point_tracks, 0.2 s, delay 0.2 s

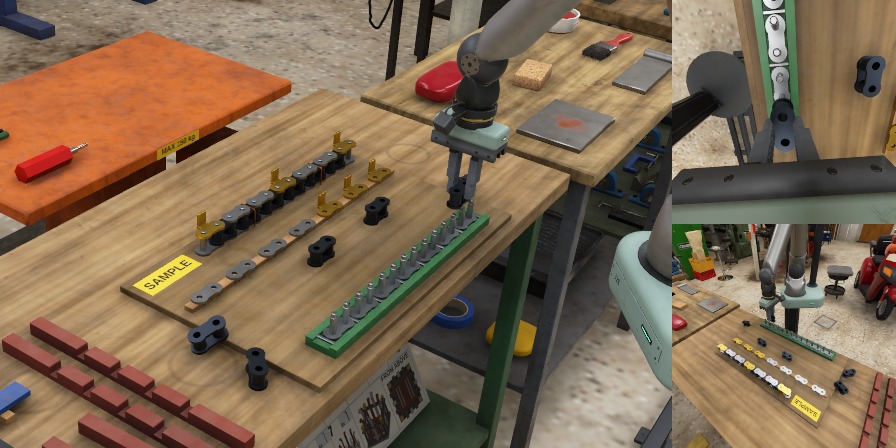R 202 -58 1638, -8 85 52, -83 -34 44, 21. Camera 887, 8 -85 -52
0: (471.3, 119.6, 1.576)
1: (471.4, 191.0, 1.629)
2: (449.2, 182.8, 1.647)

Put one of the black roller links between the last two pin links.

0: (471.6, 124.1, 1.580)
1: (466.1, 193.1, 1.638)
2: (454.9, 188.9, 1.647)
